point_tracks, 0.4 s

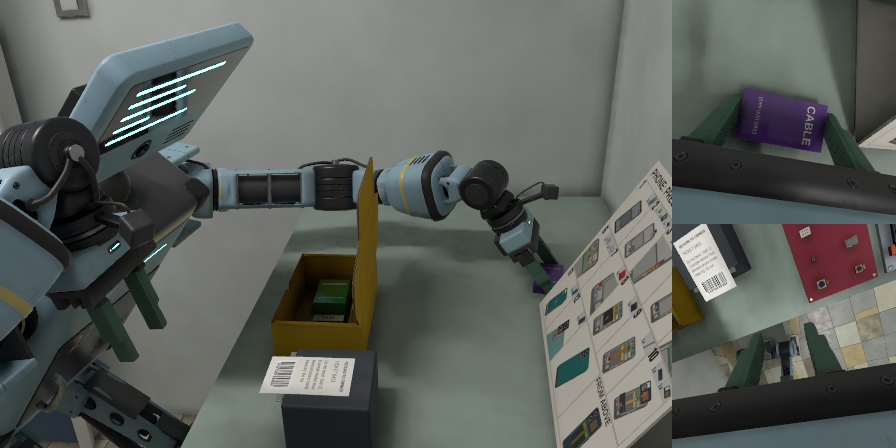R -210 118 657, 29 87 41, -31 48 -82, 44. L 390 93 1112, 61 78 13, -32 40 -86, 87. Base. Camera 577, -6 -91 -41
0: (88.9, 236.9, 0.608)
1: (155.6, 314.7, 0.683)
2: (121.6, 352.5, 0.630)
10: (511.7, 222.6, 1.096)
11: (548.8, 288.7, 1.066)
12: (550.3, 260.6, 1.158)
base: (0.000, 0.000, 0.000)

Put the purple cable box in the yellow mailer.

10: (503.5, 196.5, 1.085)
11: (540.5, 261.4, 1.058)
12: (543.2, 237.6, 1.141)
